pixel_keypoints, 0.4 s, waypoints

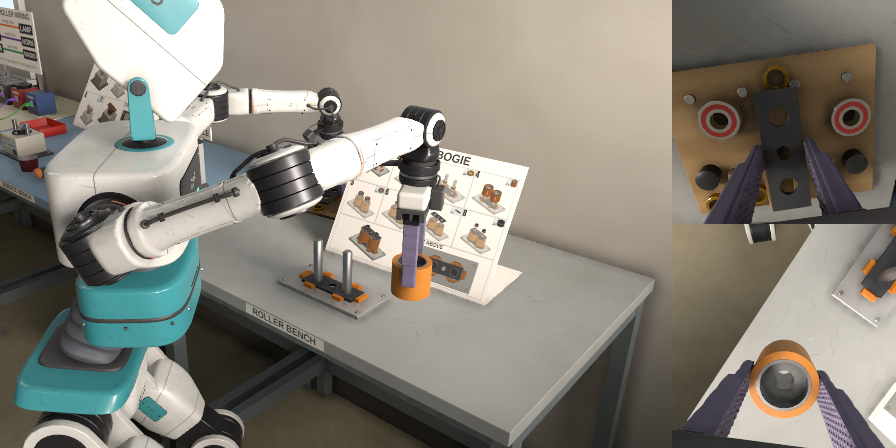R 134 80 1197, -1 92 40, 26 -38 89, 69. L -5 -99 1907, 5 85 53, -84 -25 48, 46. Base. Camera 1519, 1 -92 -40

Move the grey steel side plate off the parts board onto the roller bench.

R579471499570581503577550496 L484387456477446453494453454 B500500500
